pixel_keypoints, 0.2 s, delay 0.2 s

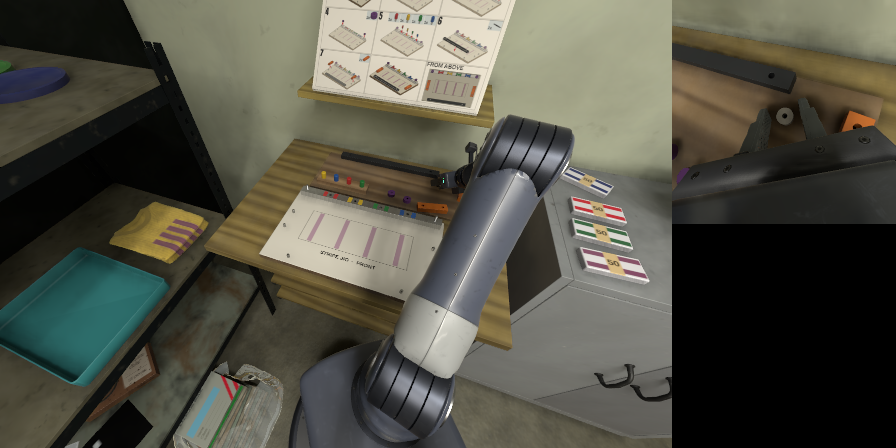R 353 -144 883, -18 -6 98, 97 -19 16, 39. Base. Camera 601, 0 -65 -76

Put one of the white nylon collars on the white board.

R626429500600437504605435497
